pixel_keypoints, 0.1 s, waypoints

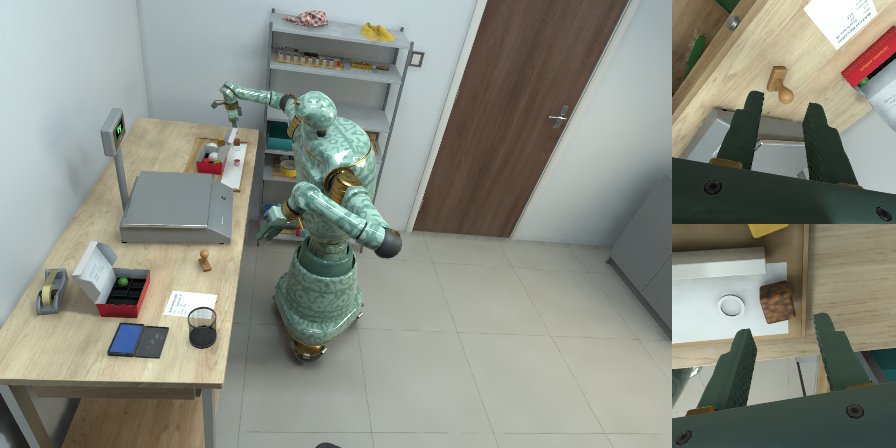R -515 -486 2266, -2 72 69, -25 -67 70, 45. L -228 39 1428, -67 59 44, -62 -13 -77, 31. Base. Camera 1157, 15 -78 -60

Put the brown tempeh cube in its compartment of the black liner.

R395335513400372509399363510 L452483500423515500434518500 B500500500
